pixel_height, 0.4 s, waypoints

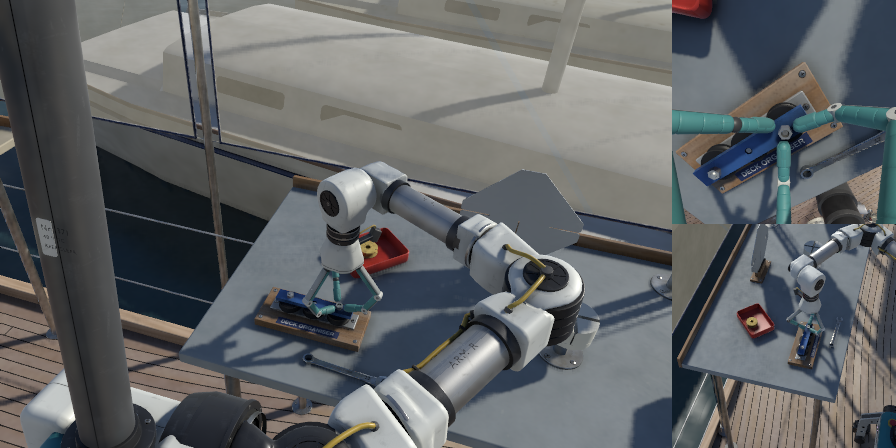R 36 824 775, 0 100 0, 15 0 -99, 22, tips 0 -17 168, 15 9 168, -15 8 168. Camera 855, 2 61 79, 100 -4 0

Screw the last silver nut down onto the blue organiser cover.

R337314031500380500499t500500500i500500500m500500500
